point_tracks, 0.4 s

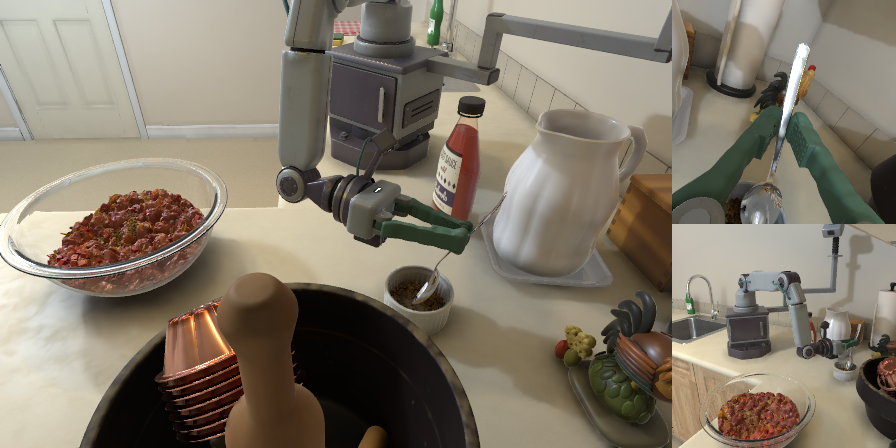R 139 13 478, 87 32 -38, -48 36 -80, 7. Camera 432, 1 -81 -59
0: (362.6, 203.2, 0.524)
1: (459.0, 230.3, 0.489)
2: (453.0, 239.4, 0.468)

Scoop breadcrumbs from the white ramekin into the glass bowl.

0: (360.4, 215.9, 0.540)
1: (452.8, 244.8, 0.501)
2: (448.4, 250.9, 0.485)
